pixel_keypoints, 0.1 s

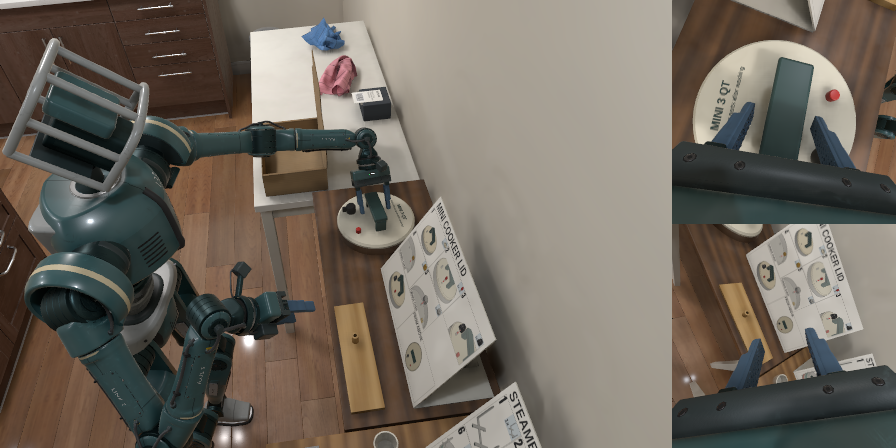R -74 176 1055, 69 9 72, 66 -46 -59, 51. L 118 -50 1593, 16 96 24, -97 19 -13, 70. Base. Camera 1196, -5 -69 -72

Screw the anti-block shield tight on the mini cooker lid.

R414633500 L531409498522472499551464498 B500500500
